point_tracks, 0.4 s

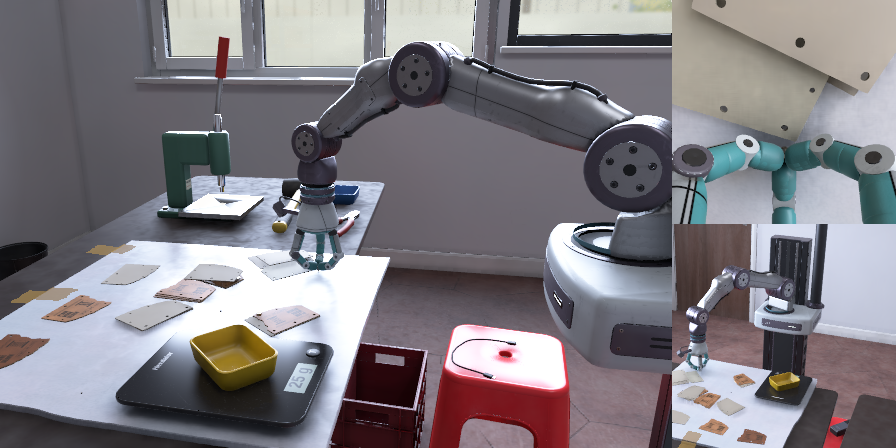R -32 80 1021, 0 95 30, 91 -13 40, 3, tips 0 -8 110, 7 4 110, -7 4 110. Camera 389, 0 -95 -30
0: (316.5, 203.0, 0.984)
1: (311.2, 268.8, 1.016)
2: (323.0, 266.8, 1.026)
3: (0.000, -0.008, 0.110)
4: (0.007, 0.004, 0.110)
5: (-0.007, 0.004, 0.110)

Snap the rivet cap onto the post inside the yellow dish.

0: (316.8, 205.5, 0.986)
1: (312.3, 271.1, 1.018)
2: (322.6, 269.3, 1.026)
3: (0.000, -0.004, 0.108)
4: (0.003, 0.001, 0.107)
5: (-0.002, 0.000, 0.106)
